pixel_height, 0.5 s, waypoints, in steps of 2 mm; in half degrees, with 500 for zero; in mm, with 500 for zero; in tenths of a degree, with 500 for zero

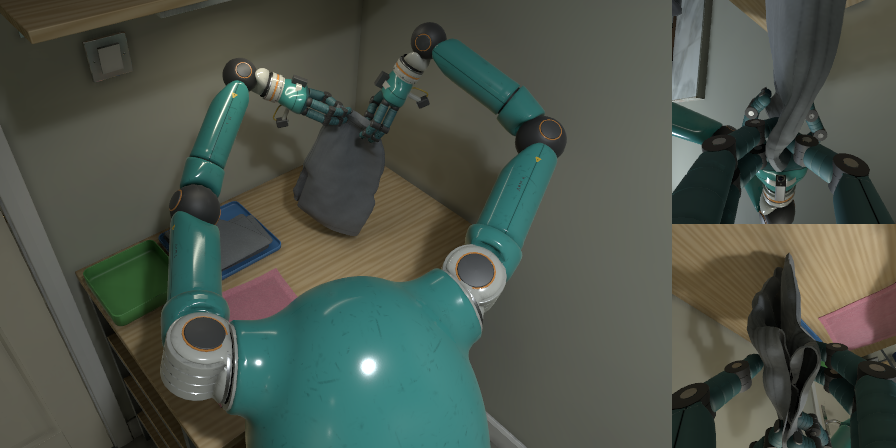R 100 690 1080, -46 89 -2, 5 0 -100, 37, tips 0 -28 145, 12 27 147, -12 26 146. L 42 649 1075, 92 37 7, -8 0 100, 0, tips 0 7 145, 12 -7 147, -12 -5 147. Base. Camera 1820, 3 67 74, 100 -4 0

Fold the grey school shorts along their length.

R367127565500500500484t500507500i500491500m500491500 L342111586t500475486i500521490m500520490
